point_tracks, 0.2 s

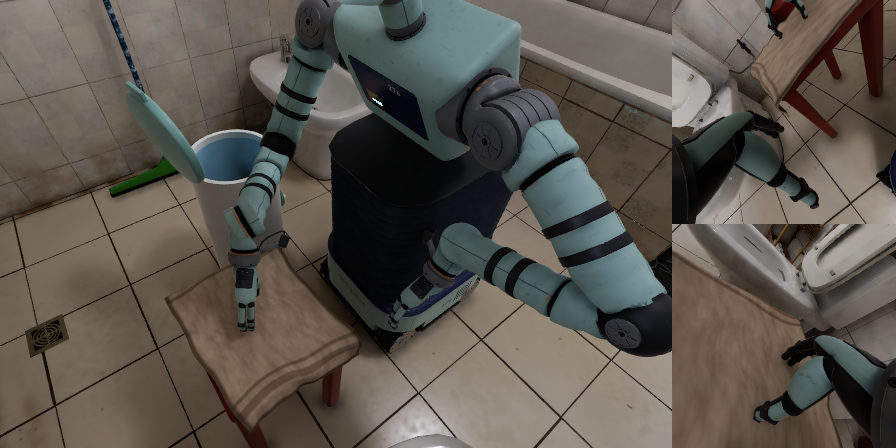R -181 186 818, -4 67 74, -4 74 -67, 71, tips 13 -2 104, 18 81 105, 3 81 105. L 163 188 828, 7 61 79, 81 -50 32, 81, tips 13 10 103, 18 -89 104, 3 -90 105. Camera 1185, 3 -67 -74
0: (244.4, 277.5, 0.729)
1: (255.7, 290.5, 0.848)
2: (247.8, 327.7, 0.787)
3: (0.013, -0.002, 0.104)
4: (0.018, 0.081, 0.105)
5: (0.003, 0.081, 0.105)
10: (414.1, 281.8, 0.734)
11: (425.4, 295.4, 0.844)
12: (391.5, 321.5, 0.813)
13: (0.013, 0.010, 0.103)
14: (0.018, -0.089, 0.104)
15: (0.003, -0.090, 0.105)

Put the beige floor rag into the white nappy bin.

0: (244.6, 278.0, 0.731)
1: (255.8, 291.0, 0.850)
2: (248.0, 327.9, 0.790)
